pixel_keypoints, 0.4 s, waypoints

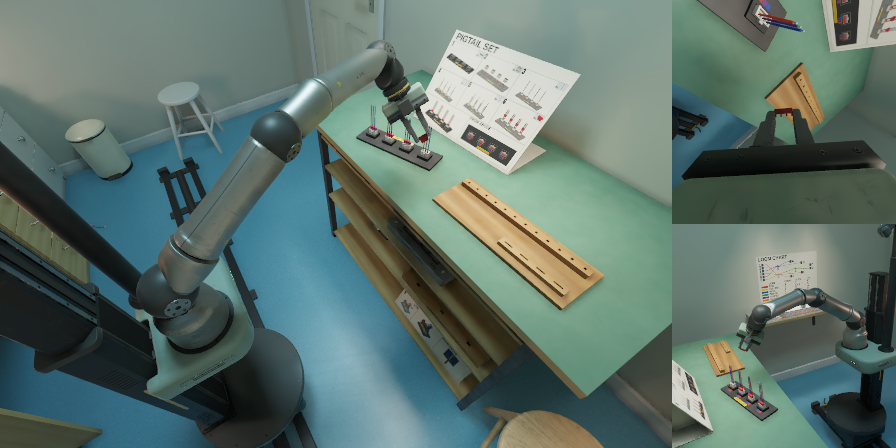R 233 -243 861, 56 73 38, 82 -43 -39, 24. Base. Camera 697, -8 -63 -77

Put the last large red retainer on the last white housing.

R571292469586347503593343510 B500500500
